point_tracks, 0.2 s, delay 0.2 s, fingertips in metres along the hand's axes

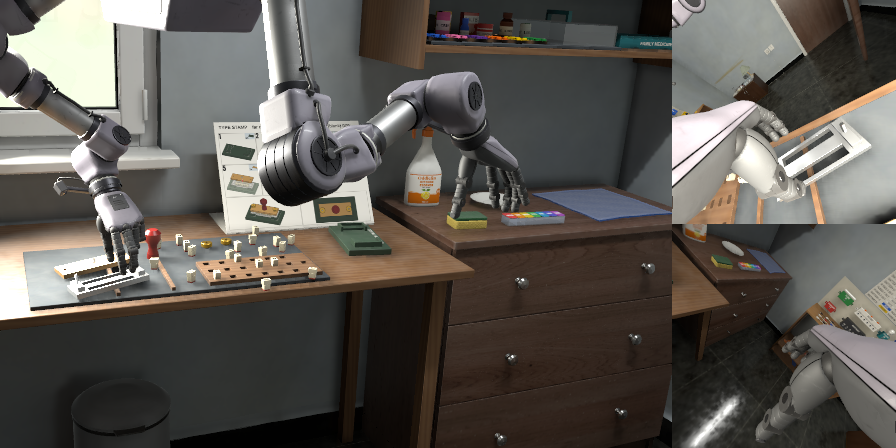R 247 -29 1320, -6 96 29, 78 -14 61, 96, tips 15 -12 123, 26 105 124, 5 106 125, -16 106 122, -40 102 103. L -442 76 1554, 3 95 32, -61 -24 75, 69, tips 15 -6 125, 24 -90 126, 5 -91 125, -11 -40 66, -27 -38 59. Base. Camera 1413, 6 -96 -29
0: (486.0, 137.6, 1.285)
1: (455.1, 210.7, 1.284)
2: (499.7, 202.2, 1.355)
3 thumb: (0.015, -0.012, 0.123)
4 index: (0.026, 0.105, 0.124)
5 middle: (0.005, 0.106, 0.125)
6 ring: (-0.016, 0.106, 0.122)
7 little: (-0.040, 0.102, 0.103)
10: (110.4, 203.9, 1.515)
11: (109.0, 254.3, 1.588)
12: (126.4, 266.5, 1.520)
13 thumb: (0.015, -0.006, 0.125)
14 index: (0.024, -0.090, 0.126)
15 middle: (0.005, -0.091, 0.125)
16 ring: (-0.011, -0.040, 0.066)
17 little: (-0.027, -0.038, 0.059)
base: (0.000, 0.000, 0.000)

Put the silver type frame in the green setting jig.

0: (486.0, 137.6, 1.285)
1: (455.2, 210.7, 1.284)
2: (499.8, 202.2, 1.355)
10: (100.2, 212.7, 1.512)
11: (99.0, 262.7, 1.584)
12: (115.8, 275.5, 1.518)
13 thumb: (0.015, -0.005, 0.125)
14 index: (0.024, -0.089, 0.125)
15 middle: (0.005, -0.089, 0.125)
16 ring: (-0.011, -0.040, 0.065)
17 little: (-0.027, -0.038, 0.060)
